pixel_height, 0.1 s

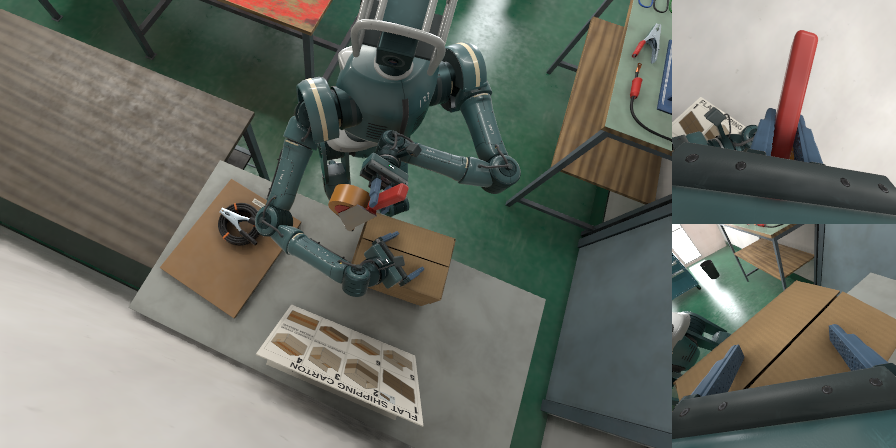R 226 946 230, 73 51 46, 53 -1 -84, 108. L 122 737 290, -21 -32 -92, -85 -41 33, 22. Base. Camera 1162, 3 95 31, 100 -3 0

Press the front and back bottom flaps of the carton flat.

R405253199501493500499 L372217385501501500478 B500500500
